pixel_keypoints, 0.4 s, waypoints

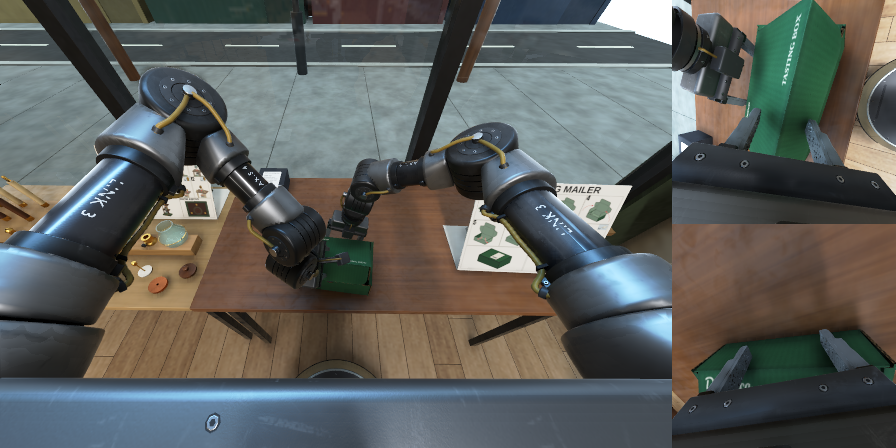R 22 54 773, -20 58 79, 97 22 9, 96. L -34 106 624, 24 15 96, -12 99 -13, 63. Base. Head 0 52. Camera 696, 0 -62 -79

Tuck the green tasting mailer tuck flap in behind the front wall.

R514491500487516500522528501 L473558534486576530489537527 B500500500
